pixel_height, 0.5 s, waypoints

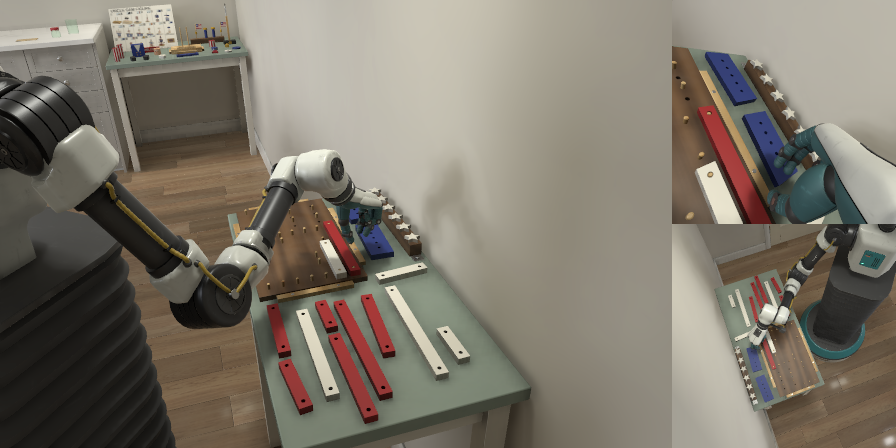R 21 596 1014, 2 100 3, 68 -4 73, 25, tips 15 27 124, 24 67 125, 7 67 125, -10 41 63, -21 39 58. Base. Camera 663, -2 49 87, 100 4 0

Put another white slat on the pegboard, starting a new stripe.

R384242067504433499500t500500500i500500500m500500500r500500503l500500502 B500500500
